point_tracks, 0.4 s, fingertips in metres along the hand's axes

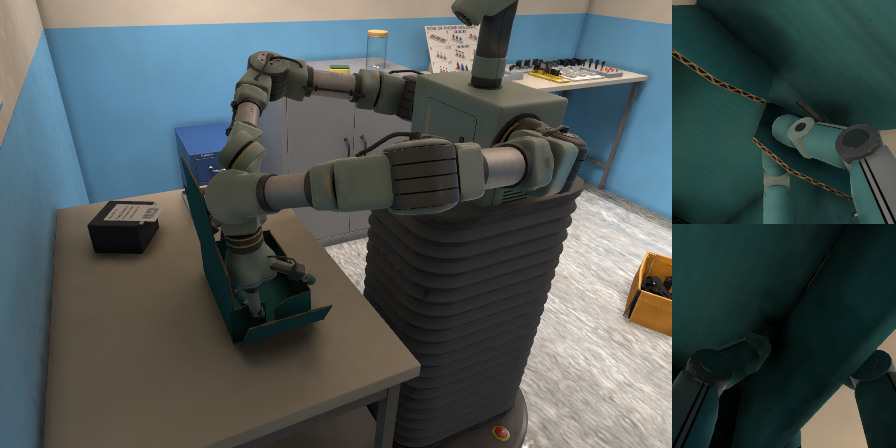R -201 71 1028, -8 85 52, -44 -50 75, 9, tips 0 -12 152, 4 9 144, -12 10 147. L -136 157 835, 6 84 55, 13 54 -83, 66, tips 0 0 144, 97 -53 129, -7 -10 142. Base. Camera 602, 3 -87 -50
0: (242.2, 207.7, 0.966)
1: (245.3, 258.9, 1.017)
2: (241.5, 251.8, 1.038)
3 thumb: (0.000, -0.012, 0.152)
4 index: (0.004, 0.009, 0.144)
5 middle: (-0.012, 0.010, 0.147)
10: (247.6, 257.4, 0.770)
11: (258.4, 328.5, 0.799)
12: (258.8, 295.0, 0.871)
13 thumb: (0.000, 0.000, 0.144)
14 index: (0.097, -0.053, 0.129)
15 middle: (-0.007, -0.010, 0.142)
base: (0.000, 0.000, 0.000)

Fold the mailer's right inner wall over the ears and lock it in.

0: (236.2, 205.3, 0.996)
1: (244.6, 258.9, 1.026)
2: (242.1, 255.9, 1.043)
3 thumb: (0.000, -0.007, 0.150)
4 index: (0.005, 0.000, 0.143)
5 middle: (-0.012, 0.007, 0.147)
10: (247.4, 259.0, 0.772)
11: (258.3, 330.0, 0.801)
12: (258.6, 296.4, 0.873)
13 thumb: (0.000, -0.013, 0.135)
14 index: (0.092, -0.052, 0.133)
15 middle: (0.004, 0.003, 0.133)
